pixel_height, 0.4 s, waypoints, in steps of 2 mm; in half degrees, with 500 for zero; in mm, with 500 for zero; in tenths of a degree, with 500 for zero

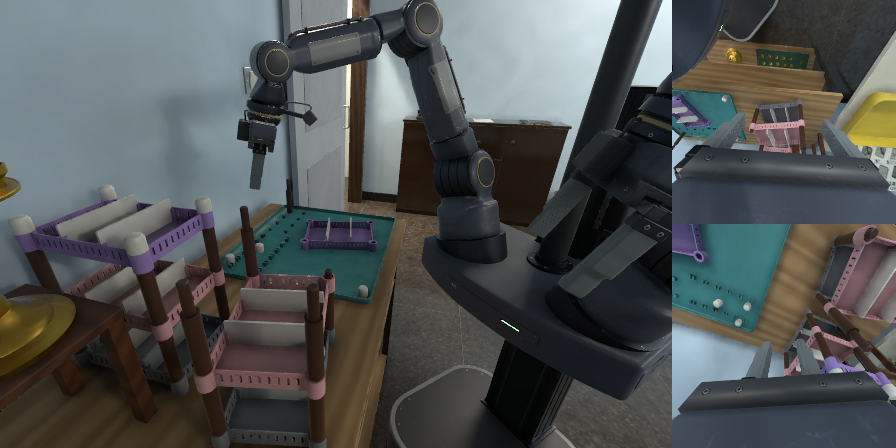R -166 203 629, -22 97 -5, 22 0 -98, 36. L 237 169 291, -39 91 12, -29 0 -96, 110. Base. Camera 1273, 0 43 90, 100 0 0

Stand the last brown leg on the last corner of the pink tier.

R267172519499512505500 L557248552500500500500 B500500500
